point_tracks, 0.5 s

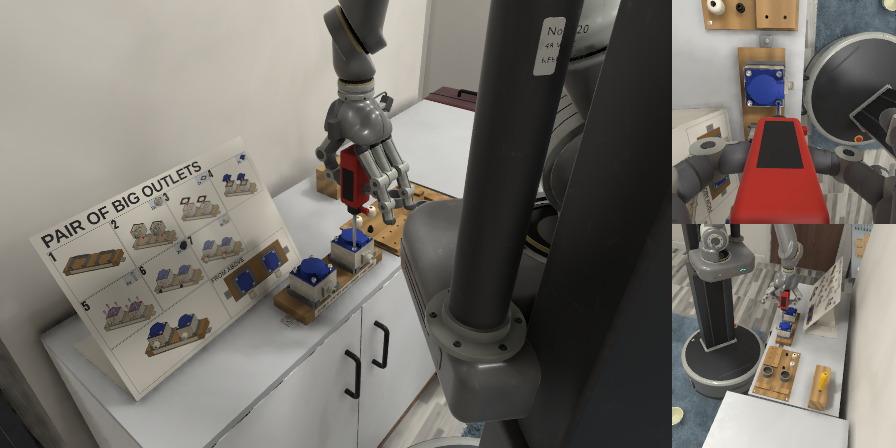R 38 -62 871, 3 83 55, 75 35 -56, 35, tips 0 -35 156, 30 95 177, 0 24 157, -30 95 176. Base. Camera 674, -1 -81 -58
0: (355.3, 127.3, 0.804)
1: (344.3, 184.5, 0.886)
2: (367.7, 193.8, 0.855)
3: (0.000, -0.035, 0.156)
4: (0.030, 0.095, 0.177)
5: (0.000, 0.024, 0.157)
6: (-0.030, 0.095, 0.176)
base: (0.000, 0.000, 0.000)

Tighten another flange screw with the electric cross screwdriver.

0: (355.3, 130.1, 0.806)
1: (347.4, 188.3, 0.884)
2: (364.2, 195.1, 0.861)
3: (0.000, -0.015, 0.149)
4: (0.030, 0.094, 0.177)
5: (0.000, -0.005, 0.141)
6: (-0.030, 0.094, 0.176)
